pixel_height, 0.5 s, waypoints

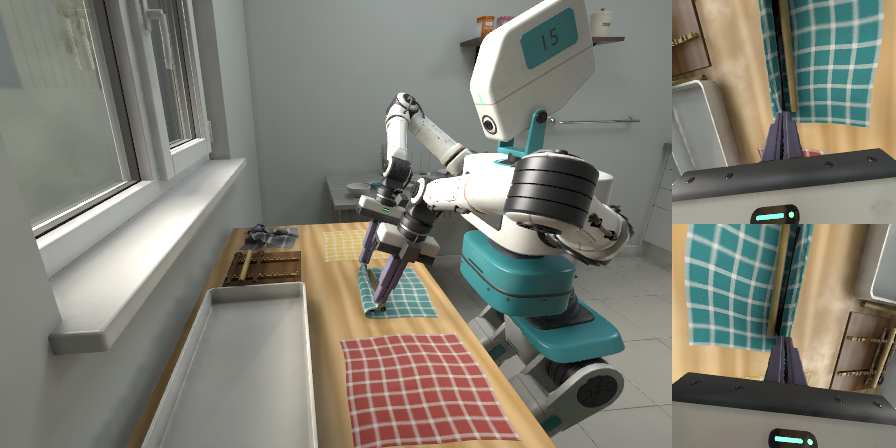R 74 436 911, -33 94 -12, -94 -34 -9, 2. L 96 437 711, -35 94 6, 93 34 9, 2. Base. Camera 485, -1 34 94, 100 1 0

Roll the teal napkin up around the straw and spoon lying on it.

R373260039499500513501 L391298038498500513501 B500500500
